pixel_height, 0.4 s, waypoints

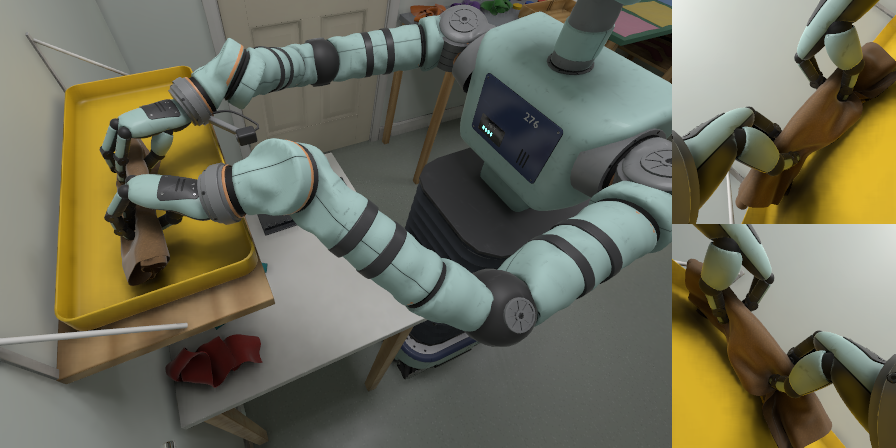R -273 333 325, -52 76 -38, -56 -65 -52, 0, tips 14 31 104, 17 44 106, 4 40 104. L -230 332 234, -64 76 -14, 76 65 7, 0, tips 15 -29 103, 18 -42 105, 4 -40 104. Base. Camera 709, 2 80 59, 100 -3 0

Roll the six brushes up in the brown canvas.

R126173377500500500501t499509498i500492497m500498499 L134227378500500500500t499493498i499506498m500501499 B500500500
